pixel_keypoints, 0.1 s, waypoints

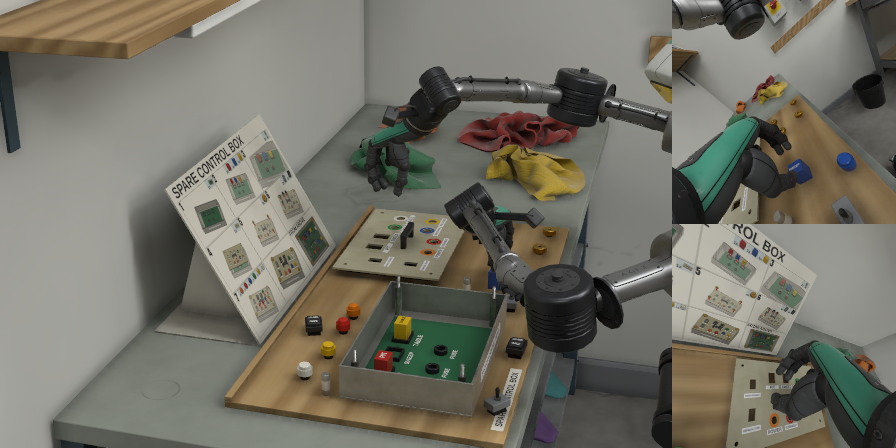R 95 -69 2013, 2 92 39, -69 -27 67, 26, tips 15 26 124, 24 68 125, 6 67 125, -10 40 66, -21 39 60. L 289 59 1990, 13 78 62, -33 62 -71, 31, tips 14 -24 124, 24 -70 125, 7 -70 125, -10 -40 66, -21 -39 59. Base. Camera 898, -2 -92 -38

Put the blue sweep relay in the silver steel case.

R551347500560446501543438499t500501500i501500500m500500500r500500500l500500500 L658481503656575502664544504t500501500i500500500m500500500r500500499l500500500 B500500501
